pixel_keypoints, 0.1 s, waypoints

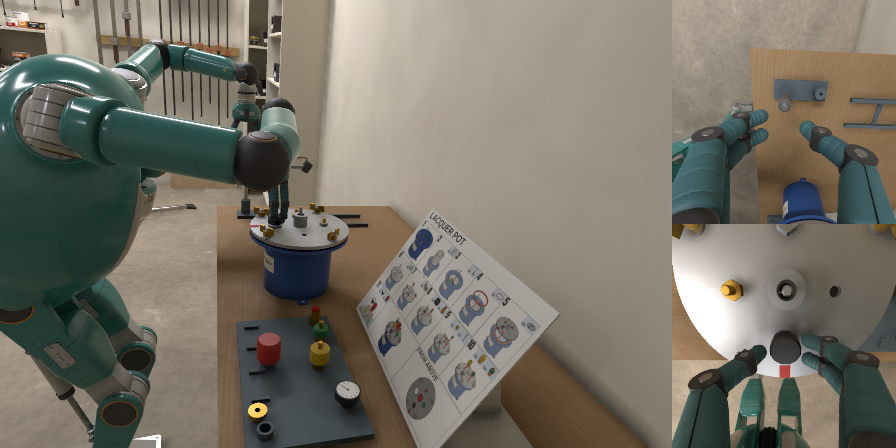R -147 -26 1024, -8 93 37, 31 38 -87, 38, tips 0 -28 146, 12 27 146, -12 27 146. L -304 -259 1429, -9 93 37, 97 -1 26, 34, tips 0 26 145, 12 -25 147, -12 -25 146. Base. Camera 561, 9 -93 -37

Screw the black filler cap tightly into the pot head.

R440410500434477494443488507t500500500i500500500m500500500 L410330501416385500403384501t500500500i500500499m500500500 B500500500
